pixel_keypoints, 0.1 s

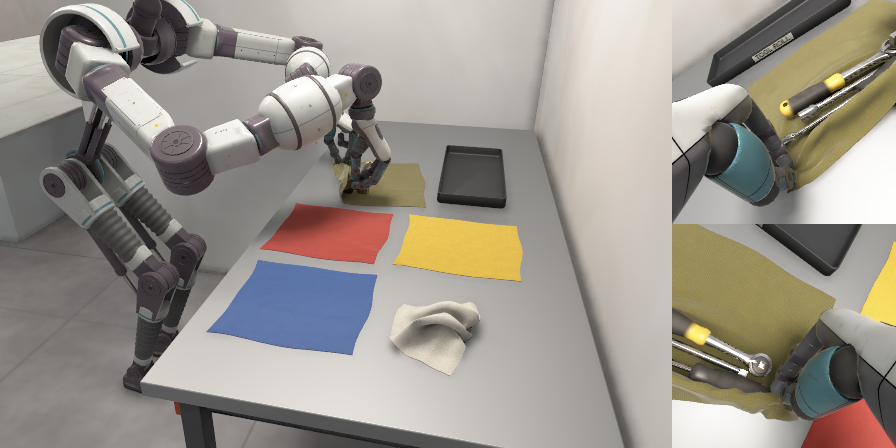R 48 -120 1419, -49 72 49, 84 54 5, 0, tips 19 63 148, 30 64 154, 4 69 155. L 16 -197 1658, -1 90 43, -99 -6 10, 0, tips 22 -50 151, 26 -68 153, 9 -56 79. Base. Camera 1435, 0 -90 -44

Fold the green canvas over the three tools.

R542374500t507519490i498480490m502486493 L505343500501400500507401500t503473487i504528486m500500500
